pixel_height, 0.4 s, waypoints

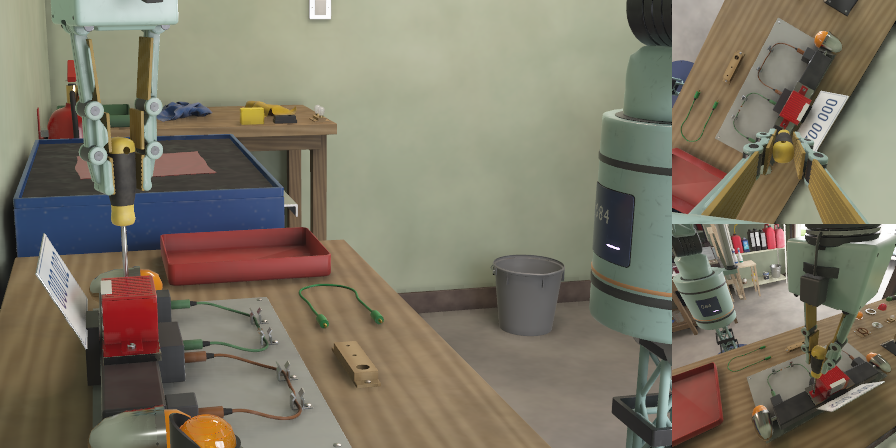R -244 203 1111, 0 100 0, -82 0 -57, 31. Camera 434, 0 23 97, 100 0 0

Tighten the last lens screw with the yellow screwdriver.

R121173226500546500469
